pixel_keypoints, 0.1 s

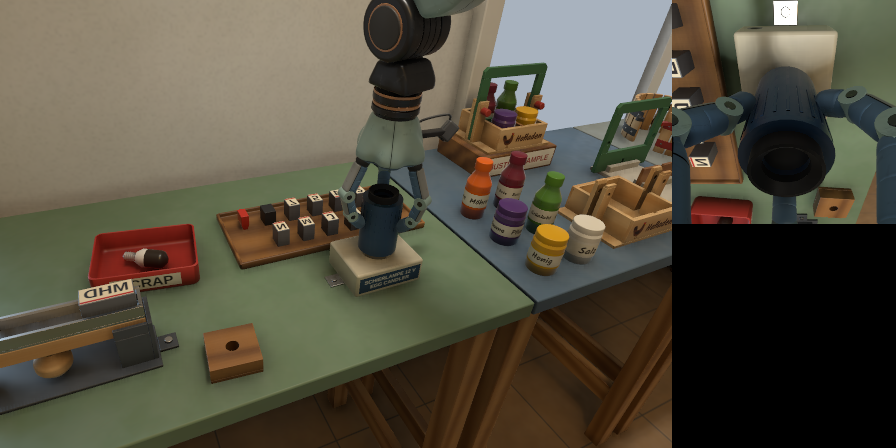R 63 -14 670, -6 83 55, -9 55 -83, 48, tips 0 -30 146, 28 16 146, -28 17 146. Base. Camera 453, 6 -83 -55

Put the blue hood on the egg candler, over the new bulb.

R555367502553474488535498515t500530485i461477475m537479477 B500500500
